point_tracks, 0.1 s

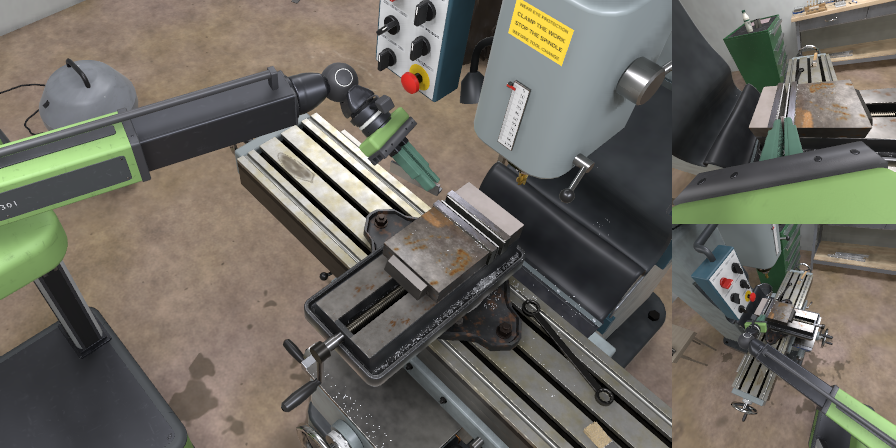R 181 -82 1306, 68 72 13, -58 64 -50, 5. Camera 2047, 1 -60 -80
0: (386.8, 134.6, 1.290)
1: (431.9, 176.4, 1.312)
2: (425.3, 184.3, 1.300)

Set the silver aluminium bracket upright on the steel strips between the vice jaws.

0: (417.6, 149.8, 1.266)
1: (459.7, 196.9, 1.281)
2: (453.5, 202.9, 1.272)
